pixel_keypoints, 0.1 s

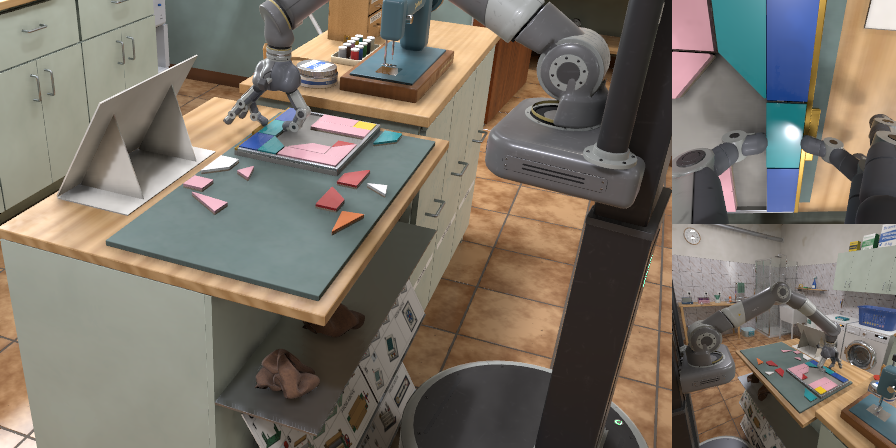R -150 -240 1938, -9 87 49, -93 -25 28, 39, tips 0 -32 158, 30 114 166, 0 31 160, -30 108 170. Base. Camera 756, 5 -88 -48

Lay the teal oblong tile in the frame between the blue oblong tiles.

R441285500451358499427350500t500497500i500503498m500502500r500505496 B500500500
